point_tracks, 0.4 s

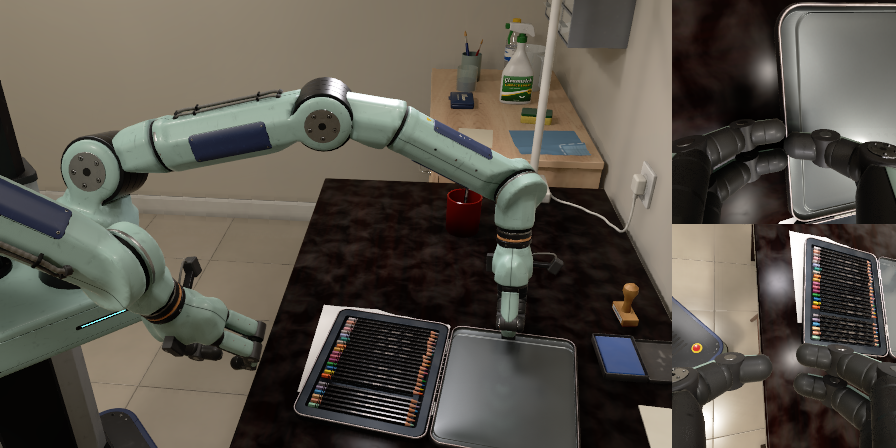R -158 195 968, 33 53 78, 93 -6 -35, 20, tips 0 -22 159, 15 20 160, -15 20 160. L 323 202 1212, 4 95 31, -30 31 -90, 0, tips 0 12 158, 15 -8 158, -15 -8 159. Camera 785, -2 -88 -48
0: (188.0, 321.0, 0.874)
1: (217.3, 353.8, 0.975)
2: (241.0, 354.0, 0.961)
3: (0.000, -0.022, 0.159)
4: (0.015, 0.020, 0.160)
5: (-0.015, 0.020, 0.160)
10: (511.2, 271.8, 1.175)
11: (508.2, 333.9, 1.203)
12: (508.8, 329.0, 1.221)
13: (0.000, 0.012, 0.158)
14: (0.015, -0.008, 0.158)
15: (-0.015, -0.008, 0.159)

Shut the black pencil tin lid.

0: (187.6, 320.9, 0.874)
1: (216.9, 353.7, 0.975)
2: (240.9, 353.8, 0.960)
10: (493.7, 259.3, 1.174)
11: (507.2, 321.8, 1.192)
12: (508.2, 317.1, 1.210)
13: (0.000, 0.000, 0.150)
14: (0.015, 0.002, 0.154)
15: (-0.015, 0.004, 0.153)
